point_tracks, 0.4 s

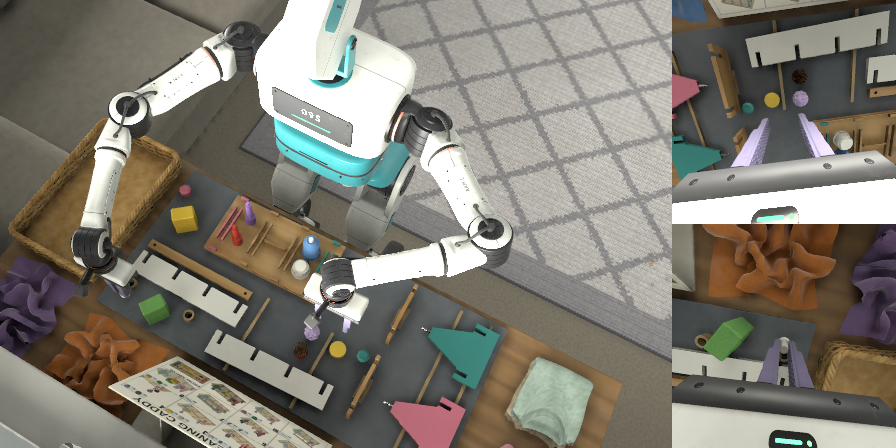R -513 156 1609, -3 45 89, -89 -41 18, 14. L -4 217 1519, -3 45 89, -89 -42 18, 53. Base. Camera 1583, 3 -45 -89
0: (107.6, 268.6, 1.502)
1: (127.1, 291.1, 1.606)
2: (115.2, 285.0, 1.612)
10: (334.9, 300.8, 1.412)
11: (318.8, 311.8, 1.525)
12: (347.7, 326.3, 1.512)
base: (0.000, 0.000, 0.000)

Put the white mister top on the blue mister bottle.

0: (147.3, 253.3, 1.486)
1: (162.8, 274.6, 1.592)
2: (154.6, 273.0, 1.593)
